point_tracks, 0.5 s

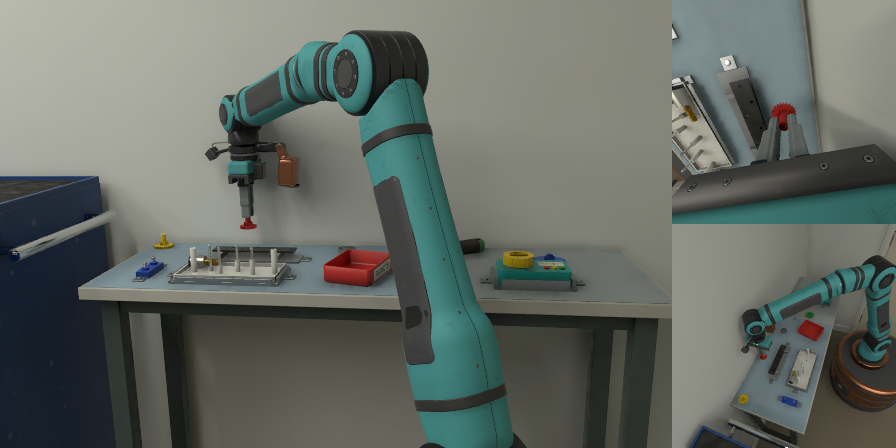R -204 -29 1455, 3 97 22, 15 -22 96, 12. Camera 379, -2 -98 -22
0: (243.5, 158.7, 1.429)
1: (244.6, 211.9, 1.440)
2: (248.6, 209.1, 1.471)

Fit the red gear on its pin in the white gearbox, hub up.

0: (220.3, 145.1, 1.312)
1: (222.5, 202.7, 1.329)
2: (225.6, 201.0, 1.348)
